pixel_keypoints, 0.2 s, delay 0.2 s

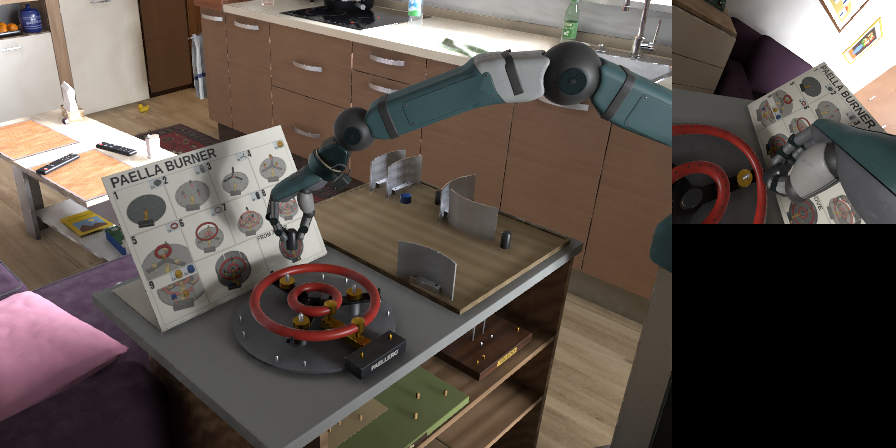R -82 17 1253, 0 89 46, -99 -8 15, 13, tips 15 33 124, 24 61 125, 6 62 125. Base. Camera 751, 1 -89 -46

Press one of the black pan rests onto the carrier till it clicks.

R448455502455542503445541501t502518494i498490496m500492497
